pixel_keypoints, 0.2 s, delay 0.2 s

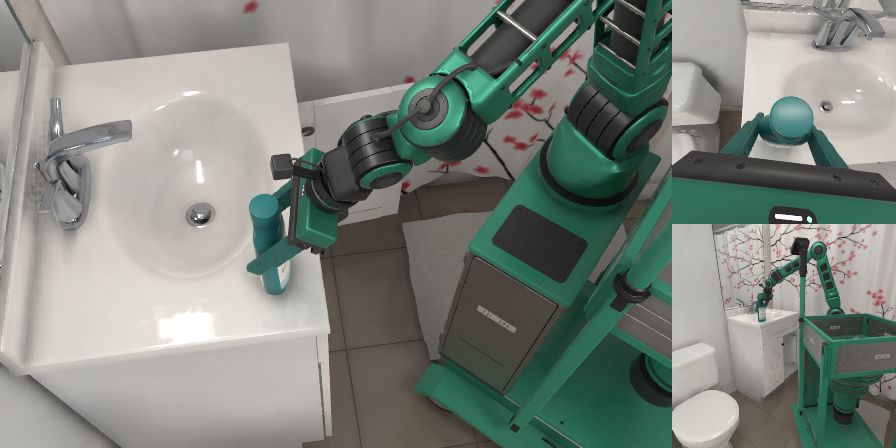R -111 25 968, -58 40 71, 4 -86 51, 75. Camera 1821, 0 -52 -86

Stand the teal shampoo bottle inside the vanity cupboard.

R488404496439497499444425494
